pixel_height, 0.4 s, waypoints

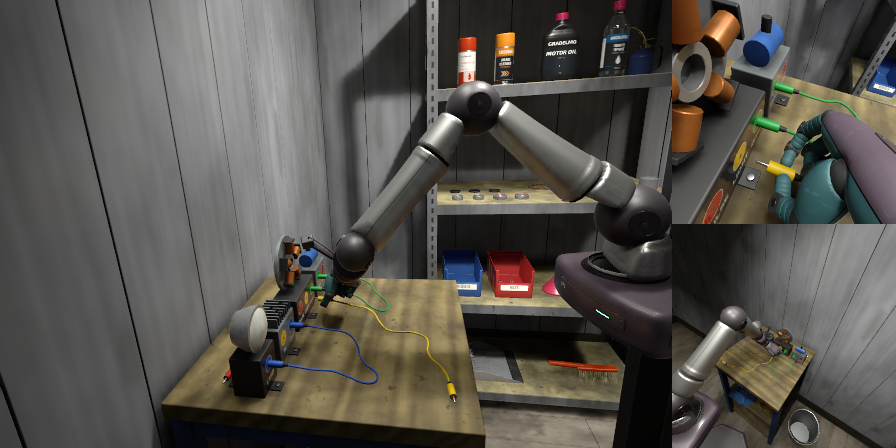R -57 461 884, -43 89 11, 23 -1 97, 1, tips 18 35 106, 19 56 108, 7 45 63, -10 43 56, -22 42 51. Base. Camera 498, -2 29 96, 100 7 0

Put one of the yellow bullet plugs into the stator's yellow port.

R324302036500499501499t501509496i501491495m500500500r500500500l501499501 B500500500
